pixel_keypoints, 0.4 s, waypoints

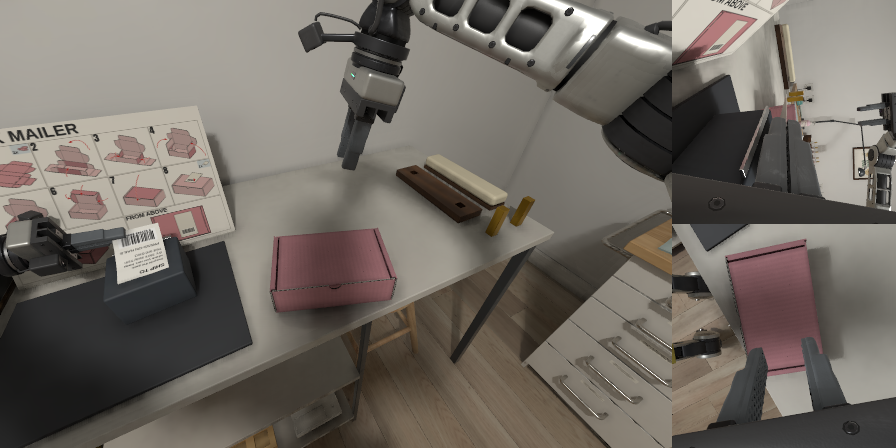R 18 -105 408, -26 77 58, -17 -63 76, 30. L -407 21 498, 88 -21 43, 27 -52 -81, 0. Base. Head 0 40. Camera 1226, 0 -77 -64

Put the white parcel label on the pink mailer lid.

R537267500 L161520353263495367268497387
